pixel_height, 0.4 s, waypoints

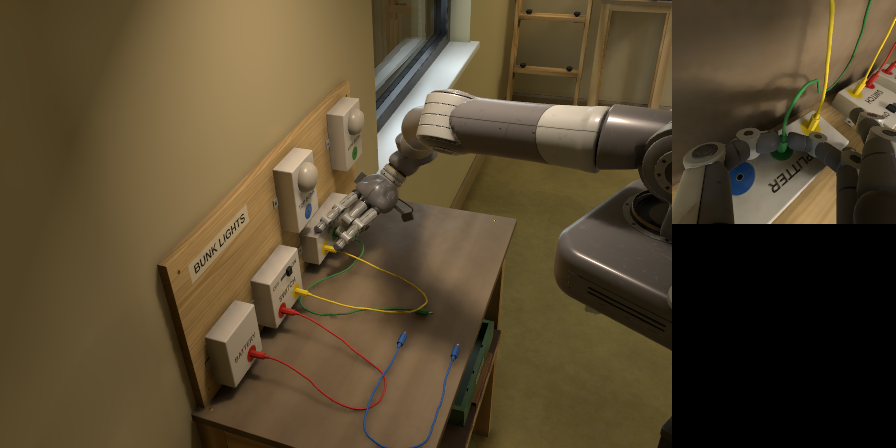R -52 925 1303, -67 66 -34, -25 -63 -74, 6, tips 0 -17 156, 30 94 176, 0 13 159, -30 96 175. Camera 976, -4 56 83, 100 7 0

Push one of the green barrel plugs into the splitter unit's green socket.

R342237053500500500494t500515491i500500500m500475484r500498501
